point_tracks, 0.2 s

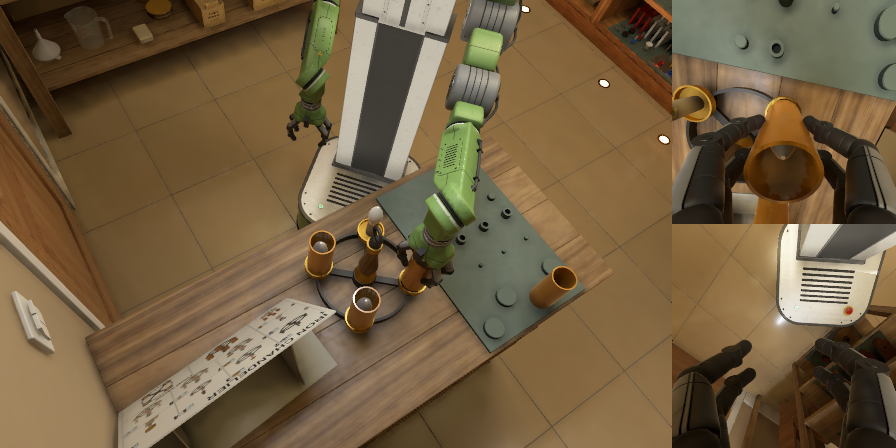R -86 -276 1655, -9 47 88, 97 24 -3, 70, tips 18 -43 147, 18 43 147, -18 43 147, -18 -43 147. L 187 93 1163, -7 47 88, 67 67 -31, 40, tips 19 28 146, 18 -28 146, -18 -28 146, -18 28 146. Base. Camera 2029, 8 -47 -88
0: (309.4, 109.5, 1.550)
1: (293.9, 131.5, 1.657)
2: (321.6, 138.2, 1.654)
3: (0.018, -0.043, 0.147)
4: (0.018, 0.043, 0.147)
5: (-0.018, 0.043, 0.147)
6: (-0.018, -0.043, 0.147)
10: (432.6, 241.3, 1.057)
11: (429.8, 275.0, 1.153)
12: (410.2, 256.0, 1.172)
13: (0.019, 0.028, 0.146)
14: (0.018, -0.028, 0.146)
15: (-0.018, -0.028, 0.146)
16: (-0.018, 0.028, 0.146)
base: (0.000, 0.000, 0.000)

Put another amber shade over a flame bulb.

0: (309.5, 109.4, 1.550)
1: (293.9, 131.4, 1.657)
2: (321.7, 138.1, 1.654)
10: (432.3, 242.4, 1.061)
11: (426.7, 273.5, 1.160)
12: (412.0, 259.1, 1.174)
13: (0.018, 0.017, 0.143)
14: (0.018, -0.013, 0.142)
15: (-0.017, -0.012, 0.142)
16: (-0.017, 0.011, 0.142)
